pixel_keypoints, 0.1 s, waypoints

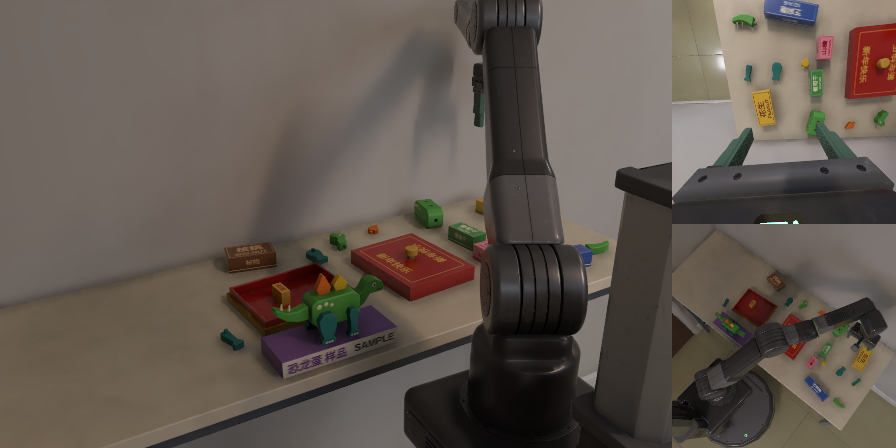R 350 -232 1458, 2 93 38, -85 22 -48, 89. Base. Camera 1457, -2 -92 -38

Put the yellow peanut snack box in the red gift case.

R671308550684380547648391550 B500500500
